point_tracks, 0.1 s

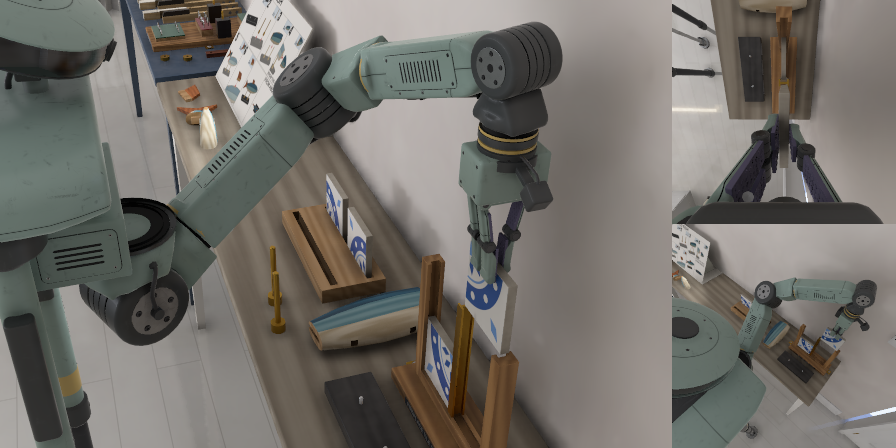R 184 41 1009, 0 84 54, 95 -17 25, 11. Base. Camera 916, 0 -84 -54
0: (503.0, 168.1, 0.944)
1: (480.4, 260.7, 1.005)
2: (504.9, 255.9, 1.013)
base: (0.000, 0.000, 0.000)

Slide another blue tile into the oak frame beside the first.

0: (503.4, 169.7, 0.946)
1: (484.5, 261.1, 1.009)
2: (500.1, 258.1, 1.014)
